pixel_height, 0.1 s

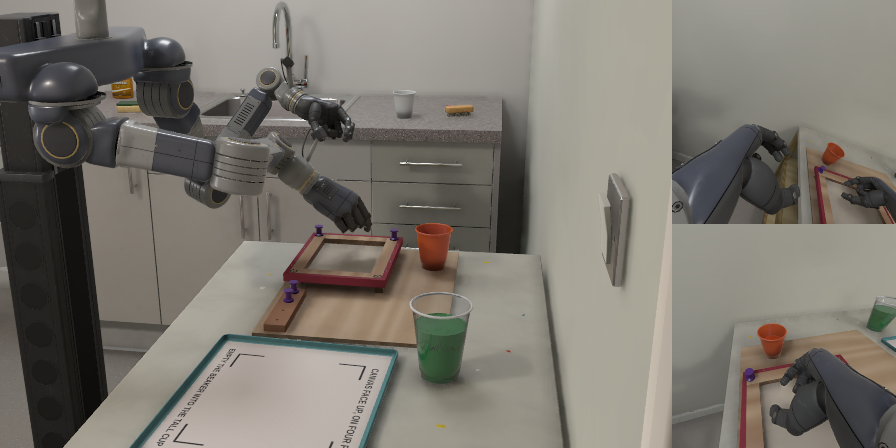R 37 557 1672, 39 83 41, 73 0 -69, 18, tips 15 24 124, 15 70 125, 6 44 74, -10 40 66, -22 39 60. L -12 418 1929, 20 56 -81, -97 1 -24, 42, tips 15 -18 124, 24 -75 126, 6 -75 125, -10 -40 66, -21 -39 59. Base. Camera 646, -1 31 95, 100 2 0

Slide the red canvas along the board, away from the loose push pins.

R358236062501501499501t500500500i500500500m500499500r500500499l500500500 L333135228500500500499t500500500i500500500m500499500l500500500 B500500500
